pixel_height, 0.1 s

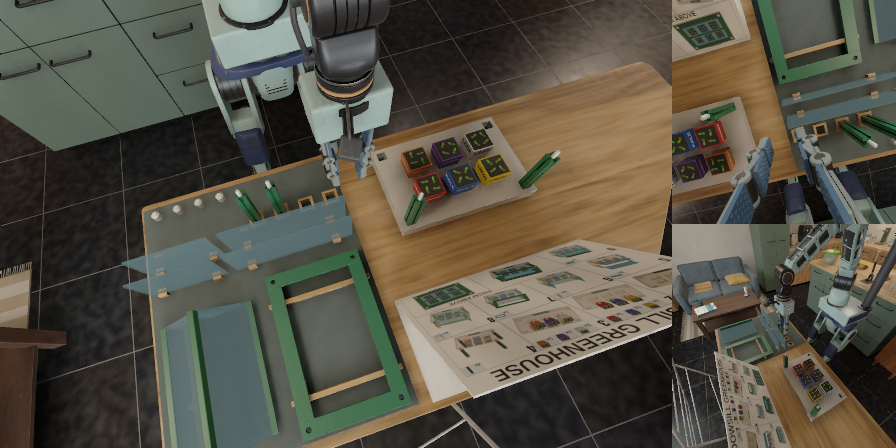R -1 450 277, 1 100 -1, -95 0 -31, 32. Base. Camera 673, -4 93 37, 100 4 0

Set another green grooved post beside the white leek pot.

R316167221500500501500
